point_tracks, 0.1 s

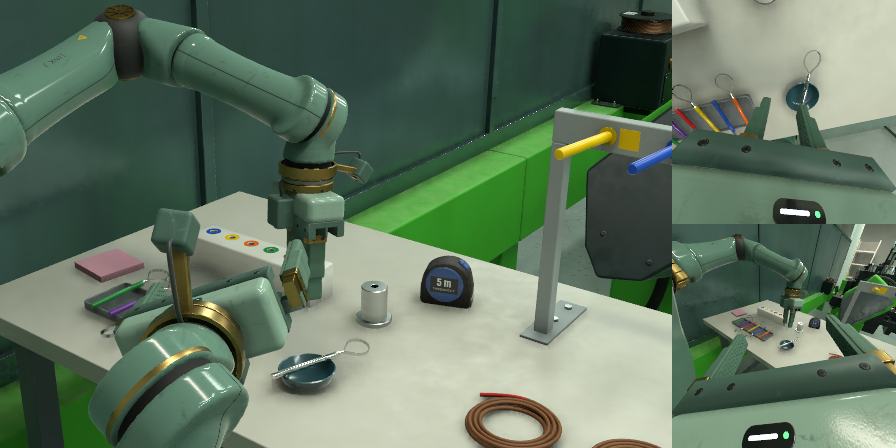R -88 43 740, 5 -31 95, 95 -29 -14, 110. L -39 73 1130, -3 96 27, 45 25 -85, 37. Camera 596, 1 -93 -37
0: (197.3, 341.0, 0.625)
1: (151.5, 299.7, 0.749)
2: (301.6, 253.5, 0.730)
10: (306.1, 187.5, 1.098)
11: (313.6, 289.9, 1.105)
12: (293.8, 275.5, 1.154)

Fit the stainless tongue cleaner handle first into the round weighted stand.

0: (197.0, 340.9, 0.626)
1: (151.0, 299.5, 0.749)
2: (301.1, 253.1, 0.730)
10: (330.5, 209.9, 1.102)
11: (329.4, 312.8, 1.097)
12: (307.3, 300.6, 1.143)
